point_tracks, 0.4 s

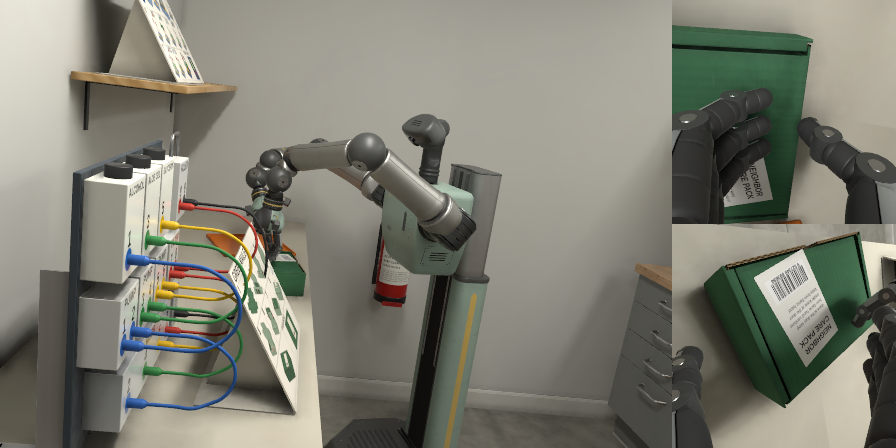R -217 47 1965, 23 87 -44, 2 -45 -89, 126, tips 0 -76 145, 23 74 147, 0 74 147, -23 74 147. L -224 94 1797, -25 95 17, -94 -19 -30, 20, tips 0 20 145, 23 -18 146, 0 -18 146, -23 -17 147. Base. Camera 1451, 13 -97 -21
0: (261.7, 205.7, 2.018)
1: (270.0, 246.8, 2.030)
2: (266.3, 227.3, 1.900)
3: (0.000, -0.076, 0.145)
4: (0.023, 0.074, 0.147)
5: (0.000, 0.074, 0.147)
6: (-0.023, 0.074, 0.147)
10: (268.8, 215.9, 1.777)
11: (252.9, 253.3, 1.791)
12: (266.0, 255.7, 1.803)
13: (0.000, 0.020, 0.145)
14: (0.023, -0.018, 0.146)
15: (0.000, -0.018, 0.146)
16: (-0.023, -0.017, 0.147)
base: (0.000, 0.000, 0.000)

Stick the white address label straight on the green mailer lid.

0: (262.9, 209.8, 1.952)
1: (256.2, 248.1, 2.008)
2: (270.7, 245.9, 1.876)
4: (0.023, 0.074, 0.146)
5: (0.000, 0.074, 0.146)
10: (270.0, 223.4, 1.758)
11: (253.1, 260.9, 1.772)
12: (266.4, 263.5, 1.784)
13: (0.000, 0.020, 0.146)
16: (-0.023, -0.018, 0.147)
